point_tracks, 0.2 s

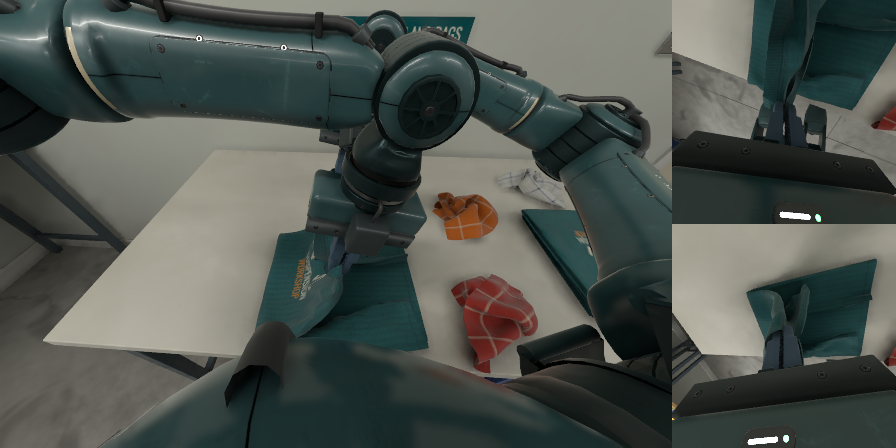R 9 -88 429, -24 68 70, 97 16 17, 2. L 5 51 299, -25 68 69, 97 18 17, 5. Base. Head -14 46. Camera 1277, 0 -70 -72
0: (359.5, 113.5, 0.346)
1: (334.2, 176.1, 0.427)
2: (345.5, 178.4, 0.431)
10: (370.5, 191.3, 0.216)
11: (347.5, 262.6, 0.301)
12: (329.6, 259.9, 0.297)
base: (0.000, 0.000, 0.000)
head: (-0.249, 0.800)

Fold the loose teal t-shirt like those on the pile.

0: (373.3, 120.2, 0.355)
1: (342.1, 178.9, 0.434)
2: (351.7, 181.6, 0.439)
10: (390.7, 197.8, 0.226)
11: (355.3, 264.2, 0.309)
12: (341.7, 261.5, 0.305)
